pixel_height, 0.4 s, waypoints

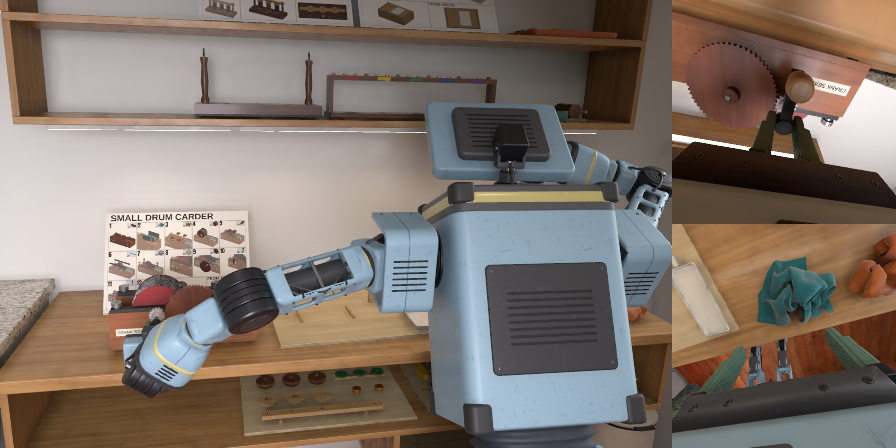R 535 375 1514, 0 100 0, 99 0 15, 110. L -412 562 1239, -20 -7 98, -98 0 -20, 23. Base. Camera 654, 1 24 97, 100 -2 0

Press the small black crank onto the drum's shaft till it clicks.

L154323095500500501477
